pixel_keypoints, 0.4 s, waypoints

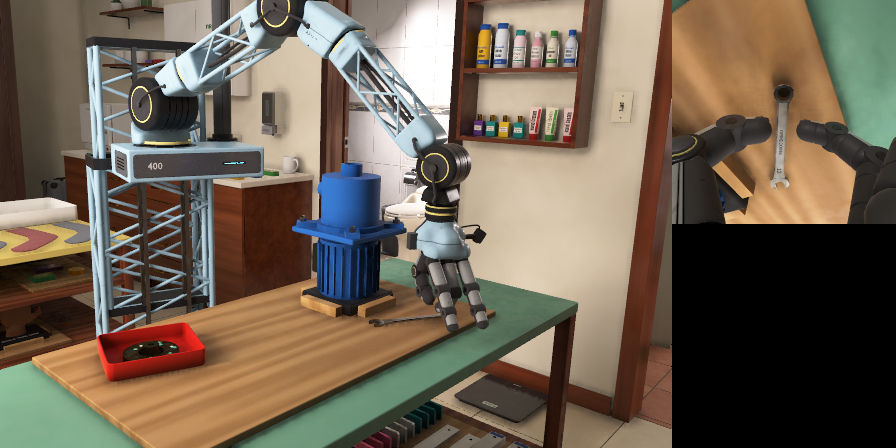R 193 161 1209, -3 97 22, 32 22 -92, 24, tips 0 -24 157, 30 124 157, 0 23 160, -30 125 157. Base. Camera 1240, 2 -98 -21

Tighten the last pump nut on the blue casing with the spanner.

R600554504590634506602648502t500500500i500500500m500500501r500500500
